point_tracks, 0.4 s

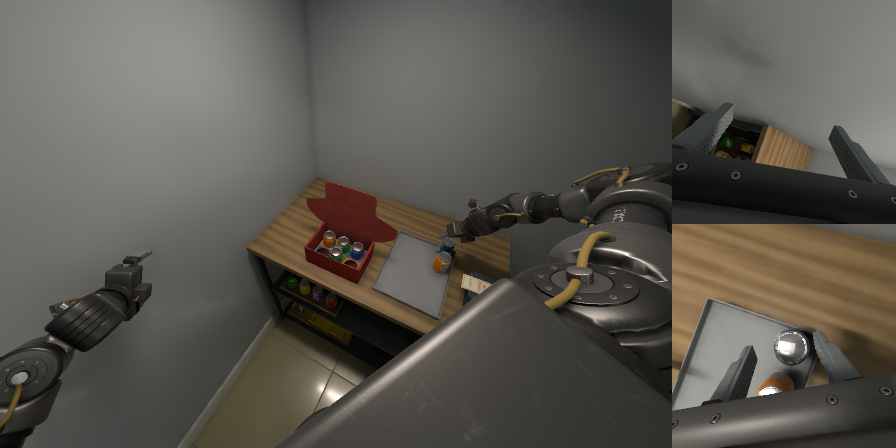R 446 43 901, -2 26 97, 100 -3 3, 66. L -490 131 599, -30 -18 94, 18 -98 -13, 110. Base. Head -31 46. Camera 814, 0 -69 -72
0: (468.9, 226.7, 0.785)
1: (440.1, 234.6, 0.900)
2: (462.0, 233.9, 0.902)
10: (116.4, 296.7, 0.487)
11: (145.0, 249.9, 0.591)
12: (141.5, 298.0, 0.608)
base: (0.000, 0.000, 0.000)
head: (-0.540, 0.804)

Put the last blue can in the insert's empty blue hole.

0: (468.6, 227.3, 0.789)
1: (439.9, 235.2, 0.903)
2: (461.8, 234.5, 0.906)
10: (116.4, 296.6, 0.487)
11: (145.0, 249.9, 0.590)
12: (141.6, 298.0, 0.608)
head: (-0.538, 0.804)
